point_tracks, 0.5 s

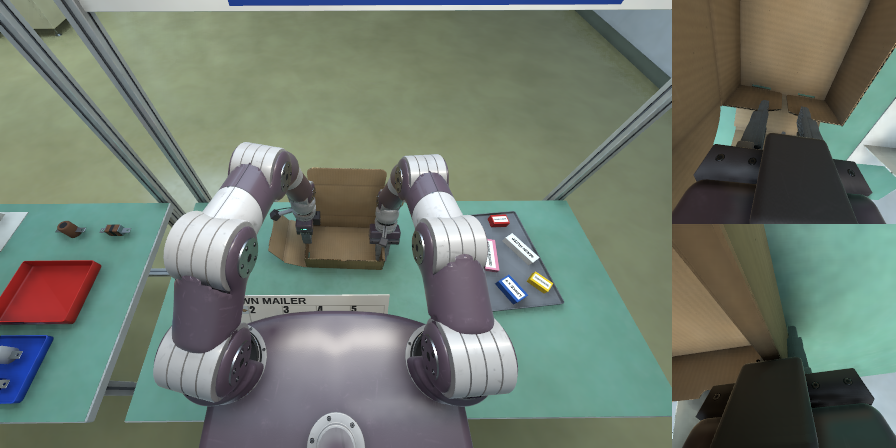R 155 111 942, -1 81 58, 100 3 -2, 13. L -95 33 925, -1 54 84, -2 84 -54, 42. Base. Head 0 58. Camera 888, 0 -53 -85
0: (384.1, 227.3, 0.872)
1: (375.2, 255.2, 0.943)
2: (384.9, 255.5, 0.942)
10: (303.8, 212.5, 0.824)
11: (306.2, 240.9, 0.908)
12: (307.7, 224.9, 0.942)
base: (0.000, 0.000, 0.000)
head: (0.001, 1.013)

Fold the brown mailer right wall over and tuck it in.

0: (383.8, 229.6, 0.886)
1: (375.3, 257.4, 0.954)
2: (384.6, 257.6, 0.954)
10: (303.7, 214.1, 0.831)
11: (306.2, 242.5, 0.915)
12: (307.7, 226.2, 0.950)
head: (0.001, 1.011)
